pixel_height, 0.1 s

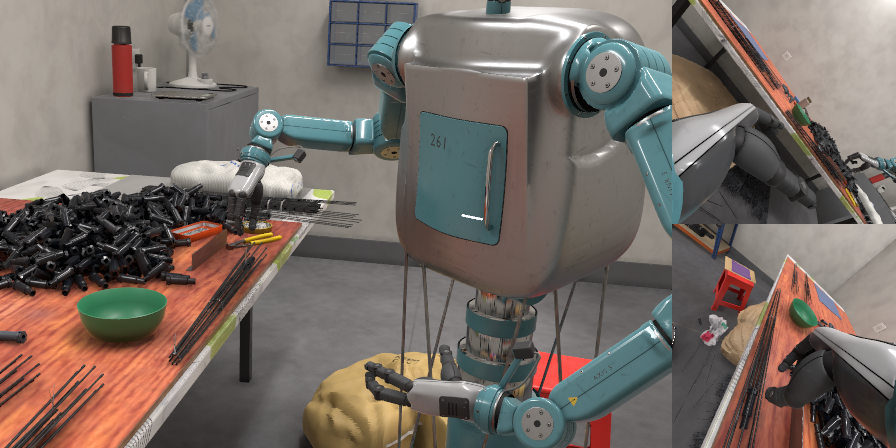R -172 447 1594, 1 100 0, -44 0 -90, 18, tips 15 22 125, 15 66 126, 6 43 74. L 126 492 1061, -33 -8 94, 94 -17 31, 96, tips 15 12 123, 21 -106 124, 4 -106 125. Camera 553, 1 26 97, 100 -4 0

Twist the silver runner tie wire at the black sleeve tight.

R244231096500536501494t500502499i500494499m500500500 L408360061
